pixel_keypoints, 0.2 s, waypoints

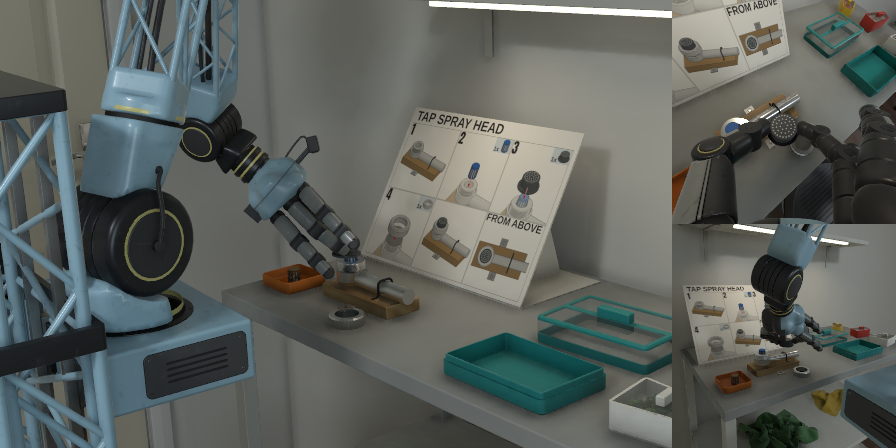R 8 28 1804, 76 65 9, -5 19 -98, 32, tips 0 -29 176, 30 105 172, 0 26 178, -30 101 174. Camera 628, -5 -96 -27

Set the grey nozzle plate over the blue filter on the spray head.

R452450523504508533510514542t500508498i500492504m500488497r500497502
